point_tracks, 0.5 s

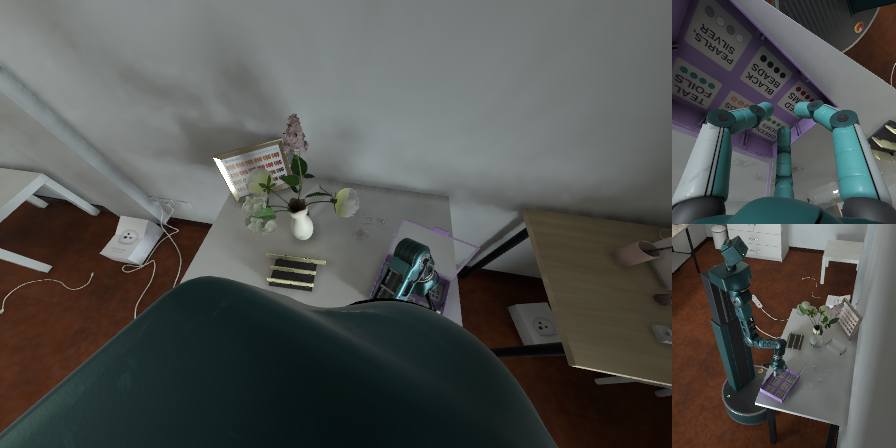R 213 209 721, -14 51 85, -96 -29 1, 30, tips 0 -23 153, 20 12 153, -20 12 153. Base. Head 38 58. Camera 809, 0 -53 -85
0: (418.3, 276.7, 0.619)
1: (408.7, 290.3, 0.720)
2: (393.9, 285.8, 0.721)
3: (0.000, -0.023, 0.153)
4: (0.020, 0.012, 0.153)
5: (-0.020, 0.012, 0.153)
base: (0.000, 0.000, 0.000)
head: (0.665, 1.013)

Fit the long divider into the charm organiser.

0: (376.8, 256.9, 0.650)
1: (368.0, 269.2, 0.757)
2: (354.3, 268.1, 0.745)
4: (0.020, 0.011, 0.153)
5: (-0.019, 0.011, 0.153)
